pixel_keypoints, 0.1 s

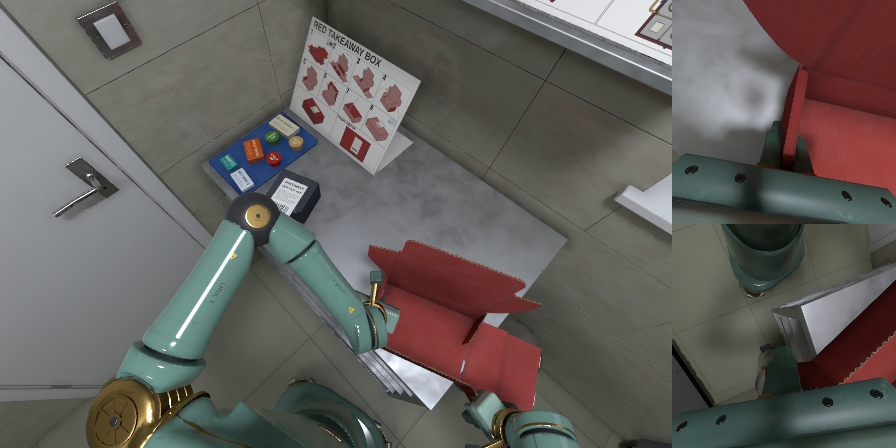R 279 401 654, -16 37 91, -58 -79 22, 0. L 106 192 792, 24 -3 97, 91 35 -22, 9. Base. Camera 1670, -4 -46 -89

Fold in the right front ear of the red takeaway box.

R678799526645788522635772523 L534635505544613505537609502 B500500500
